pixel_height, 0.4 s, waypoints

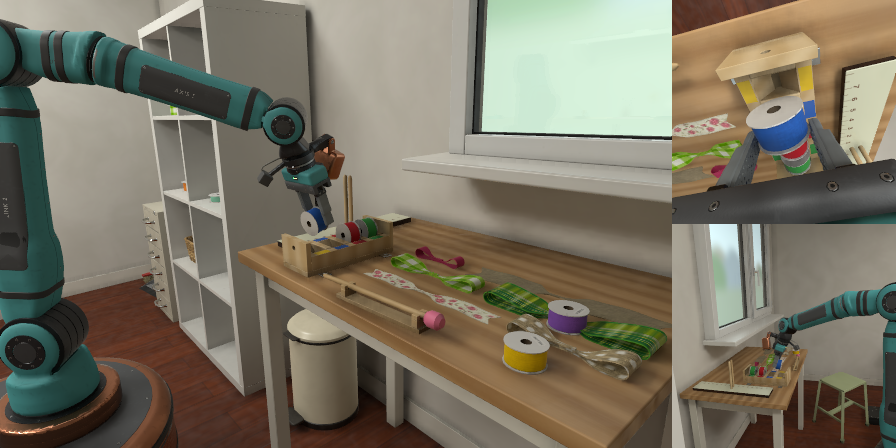R -47 240 968, 25 95 19, -61 0 79, 57. Base. Camera 354, -1 26 97, 100 4 0

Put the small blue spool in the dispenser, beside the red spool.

R334222091492500510498 B500500500
